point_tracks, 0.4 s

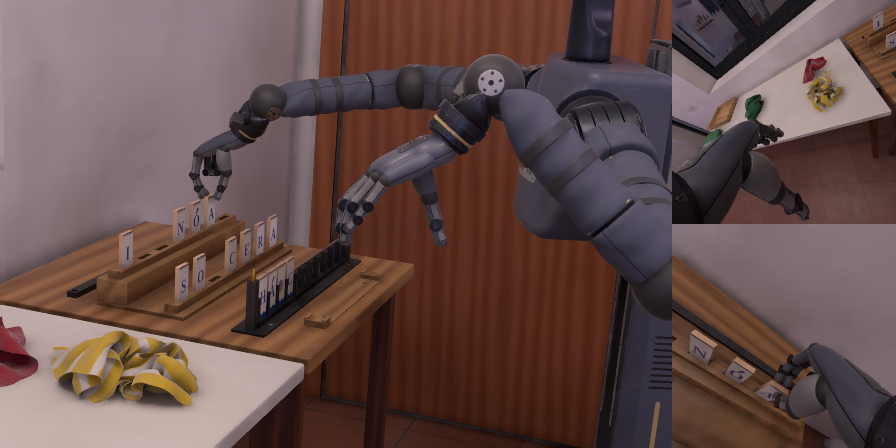R -252 -64 2248, -9 96 26, -94 -17 31, 14, tips 15 32 125, 24 61 126, 6 62 125, -10 40 66, -22 39 59. L 71 14 1391, -6 97 25, 100 5 4, 96, tips 15 12 123, 21 -106 124, 4 -106 125, -13 -107 122, -28 -104 102. Base. Camera 654, 6 -97 -25
0: (213.0, 132.6, 2.216)
1: (217.2, 192.7, 2.243)
2: (201.9, 189.9, 2.253)
3: (0.015, 0.032, 0.125)
4: (0.024, 0.061, 0.126)
5: (0.006, 0.062, 0.125)
6: (-0.010, 0.040, 0.066)
7: (-0.022, 0.039, 0.059)
10: (399.5, 138.9, 1.361)
11: (438.4, 236.5, 1.394)
12: (345.5, 231.5, 1.389)
13: (0.015, 0.012, 0.123)
14: (0.021, -0.106, 0.124)
15: (0.004, -0.106, 0.125)
16: (-0.013, -0.107, 0.122)
17: (-0.028, -0.104, 0.102)
base: (0.000, 0.000, 0.000)

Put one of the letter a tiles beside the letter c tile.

0: (212.9, 142.4, 2.221)
1: (213.8, 201.6, 2.250)
2: (204.8, 200.0, 2.256)
3: (0.015, 0.040, 0.125)
4: (0.024, 0.052, 0.126)
5: (0.006, 0.054, 0.125)
10: (399.3, 138.9, 1.361)
11: (438.2, 236.4, 1.394)
12: (345.3, 231.5, 1.389)
